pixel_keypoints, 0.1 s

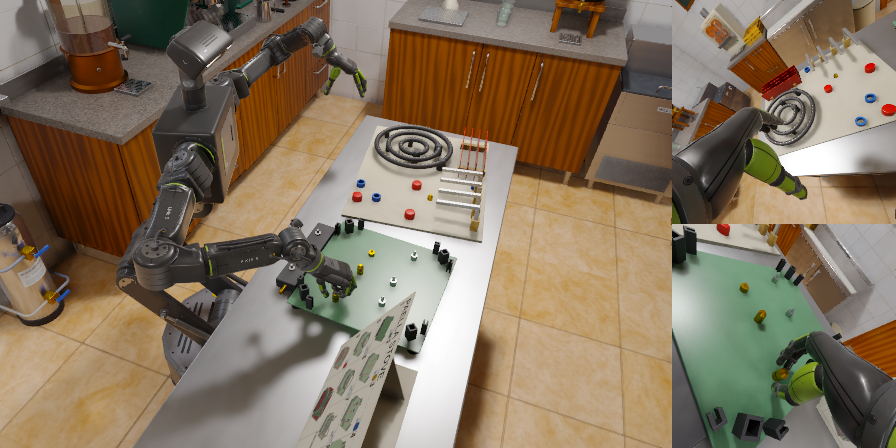R -4 175 1321, -3 76 65, 98 -9 15, 25, tips 15 26 125, 24 67 125, 6 67 125, -10 40 66, -22 39 59. L 28 -434 1696, -3 76 65, -100 -4 0, 96, tips 15 12 123, 21 -106 124, 4 -106 125, -13 -107 122, -28 -104 102. Base. Camera 1948, 3 -76 -65

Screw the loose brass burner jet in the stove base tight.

R499551500489605494507595505t500500500i500500500m500500500r500500500l501501500 L509251500490302500525304500 B500500500
